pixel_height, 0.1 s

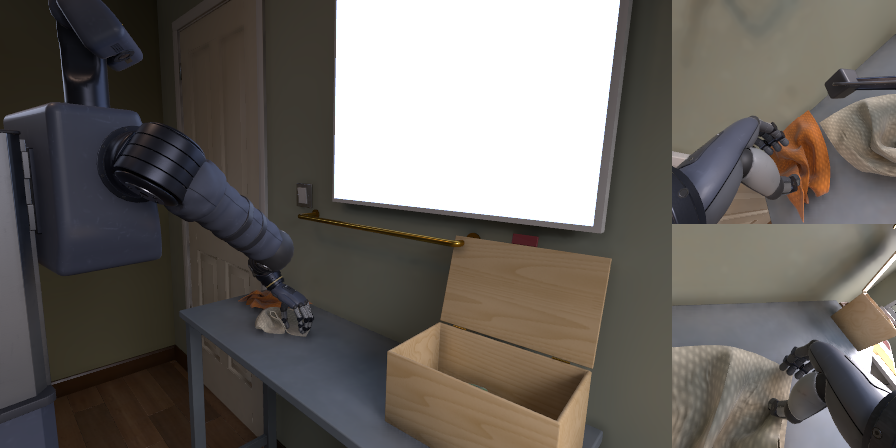R -114 487 1104, 3 100 -1, 95 -3 -30, 45, tips 15 17 124, 21 77 126, 4 77 125, -13 78 122, -27 79 109. L -250 378 1306, 0 100 0, -82 0 -57, 45, tips 15 -17 124, 21 -77 125, 4 -77 125, -12 -78 121, -28 -79 109. Camera 506, 0 15 99, 100 -1 0

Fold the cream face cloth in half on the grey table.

R295325017500500500501t500500500i500501500m500501500r500501500l500500500 L262271128t500500500i500499500m500499500r500500500l500499500
